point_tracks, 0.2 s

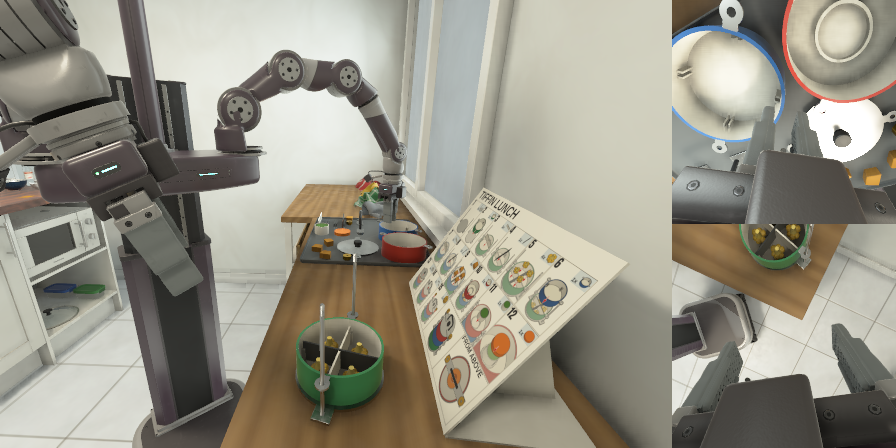R -170 36 318, 29 83 47, 54 26 -80, 94. L 186 -20 1033, -1 95 31, -63 23 -75, 21. Base. Camera 1250, 1 -95 -30
0: (100.8, 149.3, 0.262)
1: (170.1, 239.9, 0.364)
2: (181.9, 278.5, 0.272)
10: (391.3, 182.6, 0.996)
11: (385.8, 218.4, 1.018)
12: (391.6, 215.9, 1.048)
base: (0.000, 0.000, 0.000)

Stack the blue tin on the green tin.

0: (102.3, 148.7, 0.263)
1: (170.7, 239.2, 0.365)
2: (182.7, 277.3, 0.273)
10: (391.0, 184.7, 1.000)
11: (385.6, 220.3, 1.021)
12: (391.4, 217.7, 1.051)
